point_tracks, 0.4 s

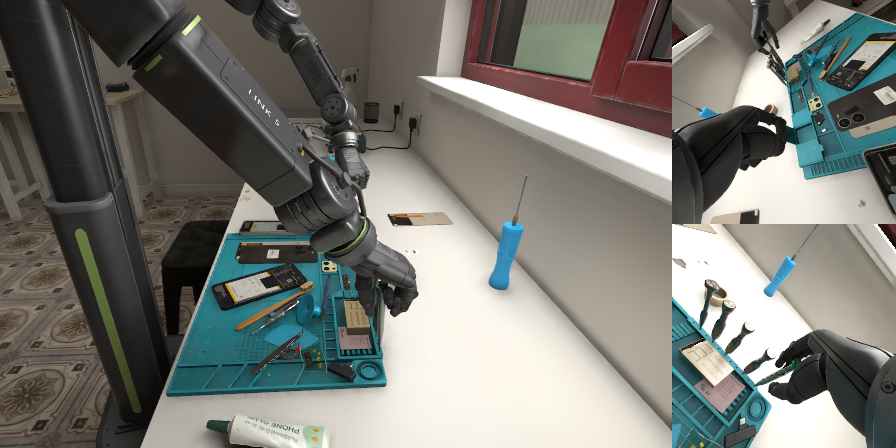R 63 114 519, -2 89 45, 97 -9 22, 20, tips 13 23 105, 20 56 105, 5 55 105, -8 34 55, -18 34 49. L 19 -51 849, -8 89 44, -38 -43 82, 0, tips 28 -65 79, 24 -89 104, 5 -33 54, -8 -32 49, -18 -31 46. Base. Camera 1180, 2 -89 -45
0: (388.3, 228.6, 0.465)
1: (367.2, 308.2, 0.514)
2: (394.7, 304.2, 0.523)
3: (0.013, 0.023, 0.105)
4: (0.020, 0.056, 0.105)
5: (0.005, 0.055, 0.105)
6: (-0.008, 0.034, 0.055)
7: (-0.018, 0.034, 0.049)
10: (348.2, 147.8, 0.797)
11: (341.5, 198.5, 0.858)
12: (345.1, 202.0, 0.841)
13: (0.028, -0.065, 0.079)
14: (0.024, -0.089, 0.104)
15: (0.005, -0.033, 0.054)
16: (-0.008, -0.032, 0.049)
17: (-0.018, -0.031, 0.046)
base: (0.000, 0.000, 0.000)

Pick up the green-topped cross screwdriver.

0: (386.5, 227.6, 0.467)
1: (365.7, 306.9, 0.517)
2: (392.9, 302.9, 0.525)
7: (-0.018, 0.033, 0.050)
10: (348.1, 147.8, 0.797)
11: (341.4, 198.5, 0.858)
12: (345.0, 201.9, 0.841)
14: (0.024, -0.092, 0.102)
